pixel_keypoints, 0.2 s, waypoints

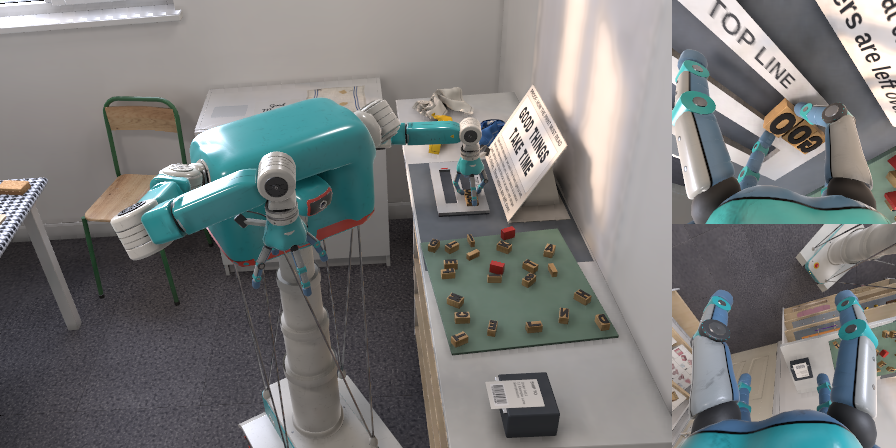R -88 89 1348, 7 81 59, 88 -33 35, 126, tips 0 -73 123, 72 0 123, 0 72 123, -72 0 123. L 436 -107 2250, 11 83 54, 99 -8 -7, 35, tips 0 24 123, 90 0 113, 0 -24 123, -90 0 114. Base. Camera 1288, -8 -81 -58

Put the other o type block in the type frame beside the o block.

R447492500 L634402499639450499627451498t500497499i500500500m500504499r500500500 B500500500
